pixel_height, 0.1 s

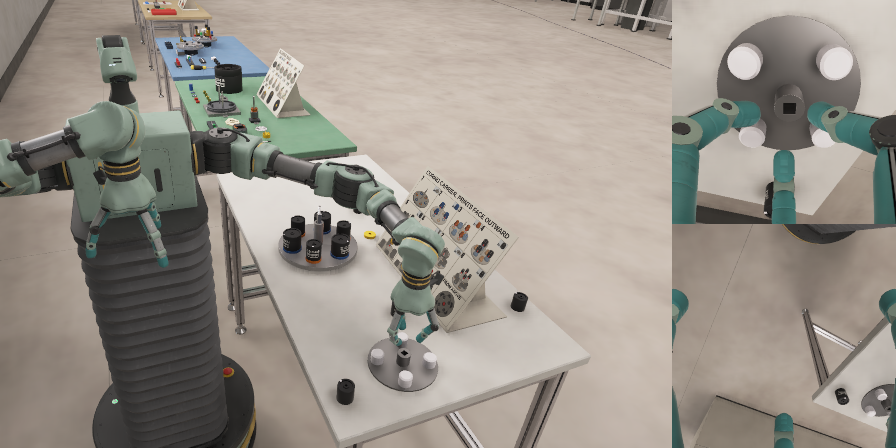R -361 543 792, 0 100 0, 93 0 38, 142, tips 0 -82 147, 71 41 147, -71 41 147. L 202 779 821, 0 100 0, 96 0 -30, 42, tips 0 29 146, 25 -14 146, -25 -15 146. Base. Camera 866, 3 52 86, 100 -5 0

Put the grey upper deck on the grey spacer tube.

R137245321500500500500i500500500m500500500 L407335084500500500499t500500500i500500500m500500500
